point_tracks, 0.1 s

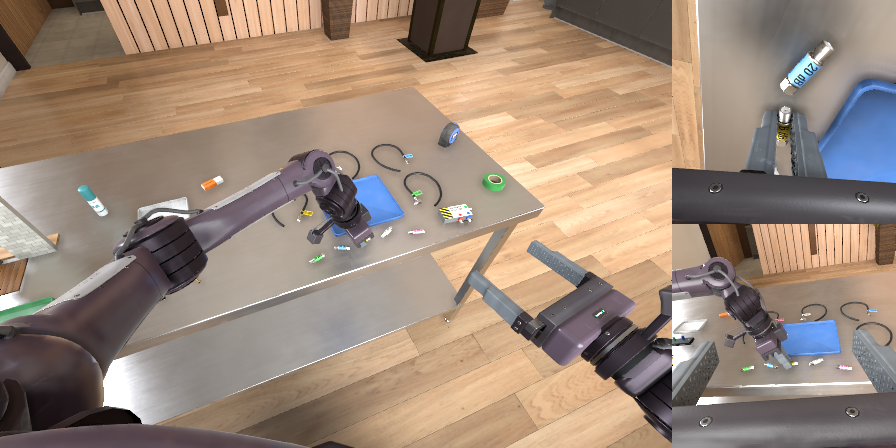R 238 57 438, -48 -56 67, 88 -31 37, 110. L 62 41 810, 29 47 83, -51 -66 55, 11. Camera 661, 0 -65 -76
0: (599.8, 334.4, 0.357)
1: (475.1, 282.3, 0.414)
2: (539.3, 248.4, 0.462)
10: (347.0, 215.7, 0.710)
11: (356.1, 234.9, 0.818)
12: (362.7, 243.2, 0.801)

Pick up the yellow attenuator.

0: (595.9, 332.3, 0.361)
1: (483.8, 275.0, 0.424)
2: (527.7, 252.2, 0.458)
10: (347.4, 213.3, 0.702)
11: (357.6, 234.4, 0.808)
12: (362.0, 239.9, 0.797)
